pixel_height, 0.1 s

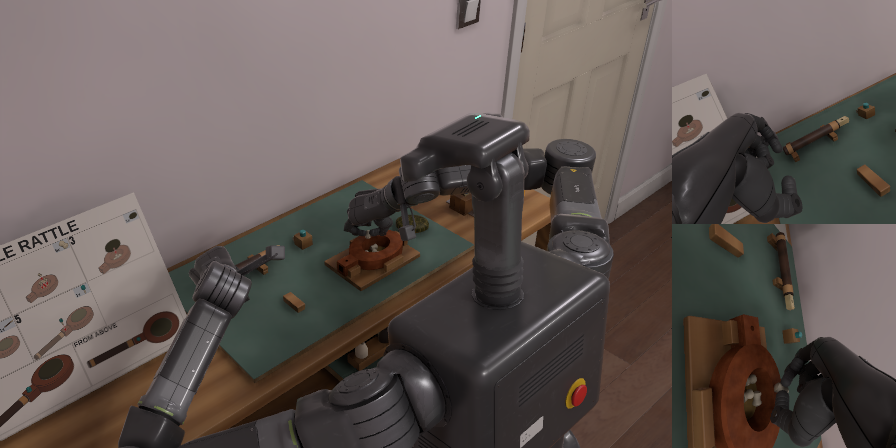R 39 884 1218, 3 90 43, -99 -1 10, 0, tips 18 34 106, 19 55 108, 7 44 63, -10 42 56, -22 42 51. L -213 815 981, 12 88 45, 52 33 -79, 19, tips 17 -23 107, 17 -71 107, 6 -44 74, -10 -40 66, -21 -39 60. Base. Camera 950, -2 57 82, 100 3 0

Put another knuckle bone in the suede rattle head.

R369241055498493499499t500506497i501493496m500500500r500500500l500500500 L233282134500500500499t499501500i500500500m500500500r500500500l500500500 B500500500
